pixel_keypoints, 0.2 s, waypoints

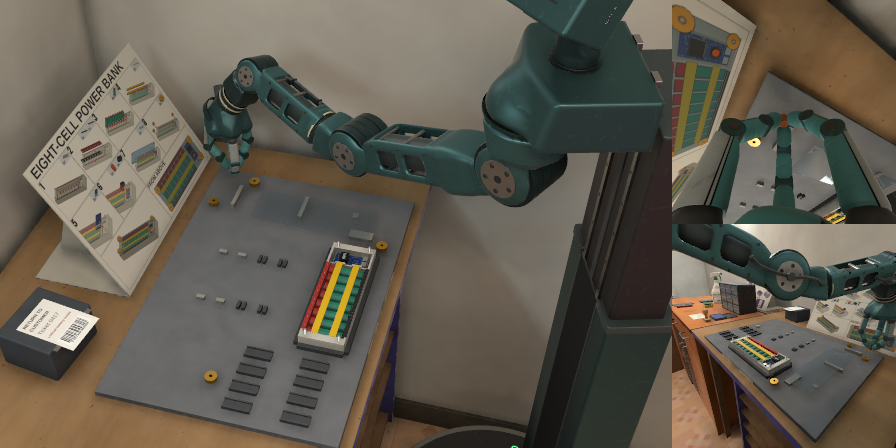R -211 -122 1894, 1 73 68, 97 17 -19, 8, tips 0 -12 152, 11 7 153, -10 6 153. Base. Camera 1267, 0 -73 -68

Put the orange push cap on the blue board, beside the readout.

R390330494391400493400402494t500504498i495497498m505497497
